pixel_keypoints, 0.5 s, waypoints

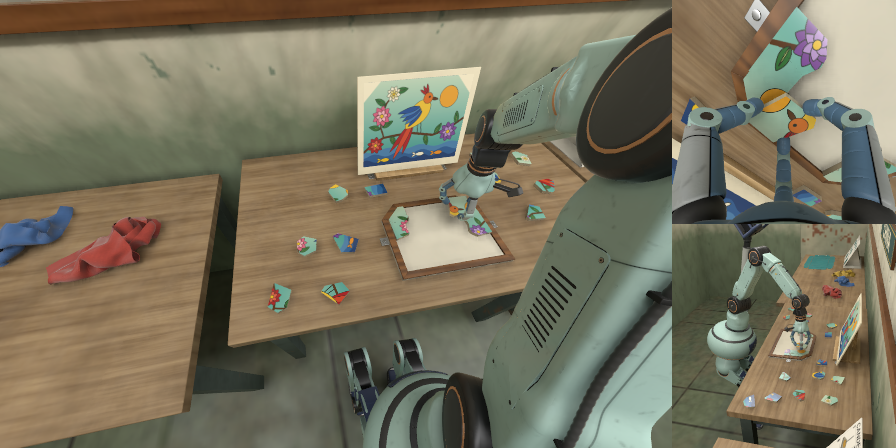R 354 -52 663, 13 52 84, -90 41 -12, 52, tips 0 -35 146, 27 17 145, -31 17 146. Base. Head -10 55. Camera 561, 0 -57 -82

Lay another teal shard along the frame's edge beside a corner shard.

R625428514618463514603477512t500522492i475486488m529482487 B500500500 E500500
